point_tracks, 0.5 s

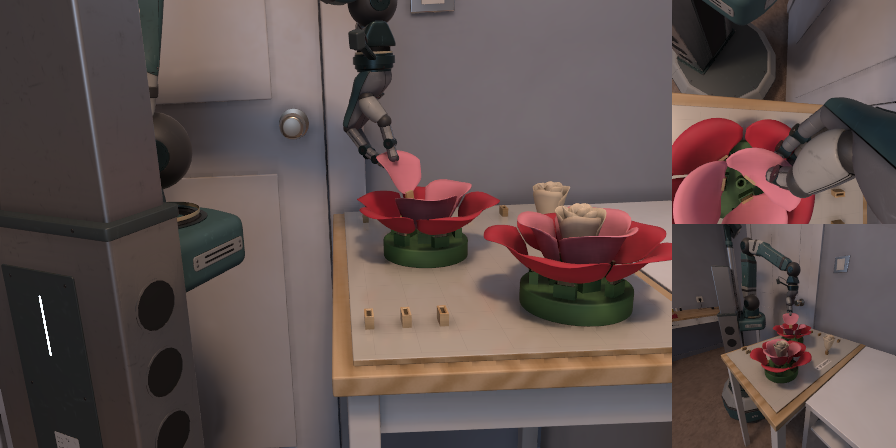R 82 -105 969, 50 85 -15, -60 47 65, 0, tips 15 40 124, 21 54 125, 4 53 125. Base. Camera 329, -5 -96 -27
0: (348.6, 93.4, 0.987)
1: (391.4, 152.5, 0.962)
2: (383.1, 159.4, 0.975)
3: (0.015, 0.040, 0.124)
4: (0.021, 0.054, 0.125)
5: (0.004, 0.053, 0.125)
base: (0.000, 0.000, 0.000)

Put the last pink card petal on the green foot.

0: (347.3, 111.3, 0.998)
1: (391.7, 169.6, 0.978)
2: (382.9, 176.4, 0.990)
3: (0.016, 0.051, 0.120)
4: (0.020, 0.047, 0.122)
5: (0.004, 0.049, 0.123)
